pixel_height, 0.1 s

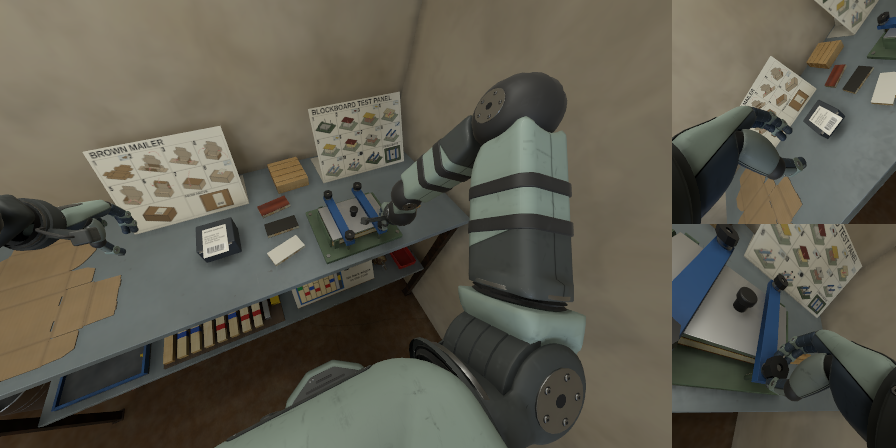R 158 591 450, 0 100 0, 12 0 99, 24, tips 10 22 104, 21 59 105, 6 58 105, -9 35 48. L -390 346 227, 0 100 1, 23 1 -97, 36, tips 12 -15 104, 20 -63 105, 6 -63 105, -8 -34 55. Base. Head -23 53. Camera 694, 0 80 60, 100 0 0

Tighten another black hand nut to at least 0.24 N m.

R382223104500518500485t505519494i497486496m500491497r500501499 L123238349500500500499t500500500m500500500r500500500 B500500500
